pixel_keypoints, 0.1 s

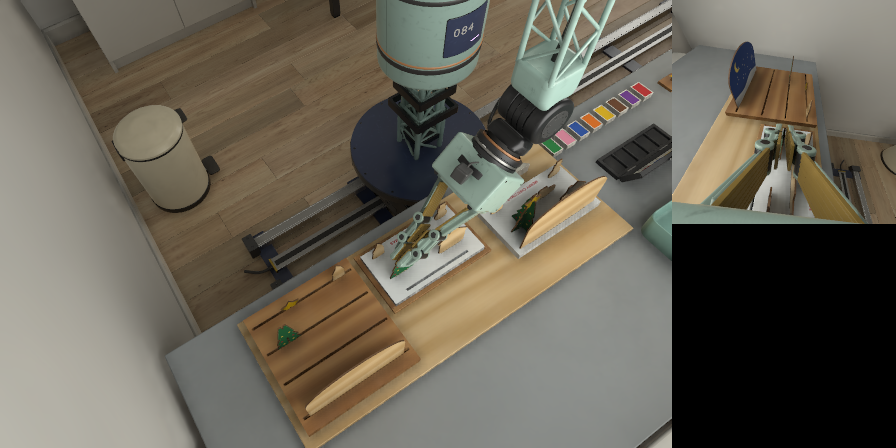R 131 56 964, -54 71 45, -54 -71 46, 7. Camera 965, -8 -51 -86

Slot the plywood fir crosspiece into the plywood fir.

R609460467572542467562522470
